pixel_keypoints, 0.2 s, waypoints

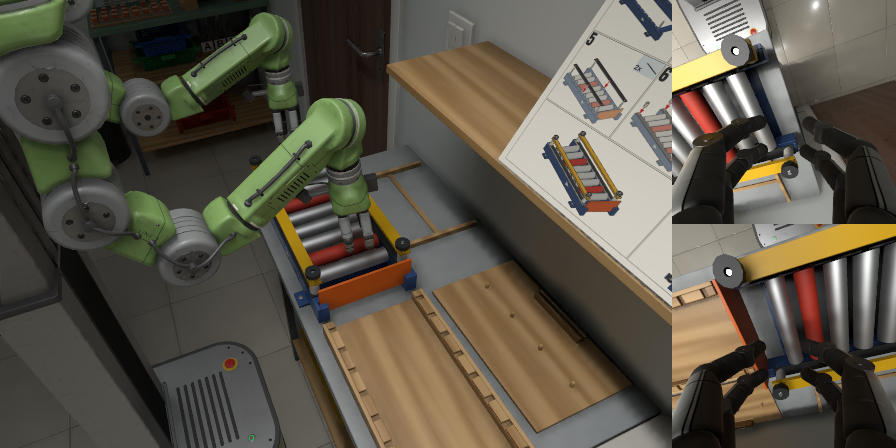R 39 20 946, 16 70 70, -15 -68 72, 38, tips 18 -27 147, 18 27 146, -18 27 147, -18 -27 146. L -111 -220 1214, 11 73 68, -4 -68 73, 39, tips 18 28 146, 18 -28 147, -18 -27 147, -18 27 146. Base. Camera 799, -5 -73 -68

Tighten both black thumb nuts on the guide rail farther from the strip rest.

R502450493520533496501504495t500500501i500500501m500500500r500500500 L439303496443360498453378498t500500500i500500500m500500500r500500500 B500500500
